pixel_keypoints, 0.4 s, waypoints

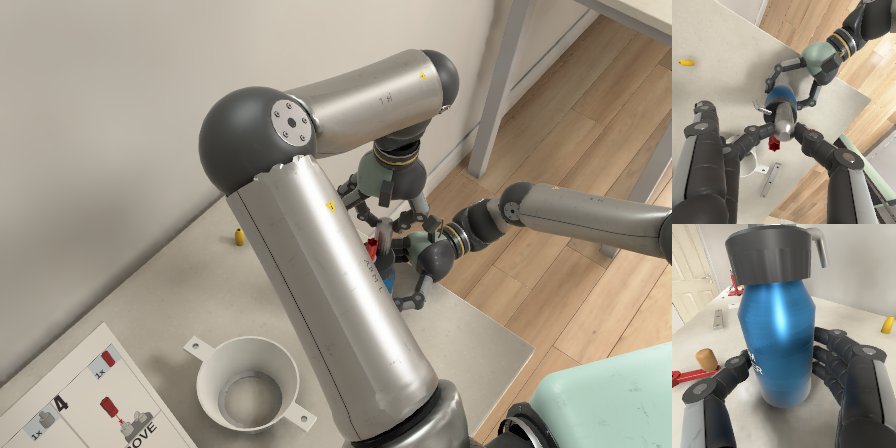R 61 104 1276, -84 47 -27, -54 -69 48, 63, tips 0 -43 144, 23 37 146, 0 38 146, -23 38 146. L 71 -4 1139, -4 59 81, 97 22 -12, 18, tips 0 19 144, 23 -84 143, 0 -16 146, -23 -78 145. Base. Camera 1139, 4 -59 -80

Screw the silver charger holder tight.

R594540500548617503524572497t500535492i500482497m500482497r500481496 L556415500562500500533491500t500501500i500500500m500500501r500500500 B500500500
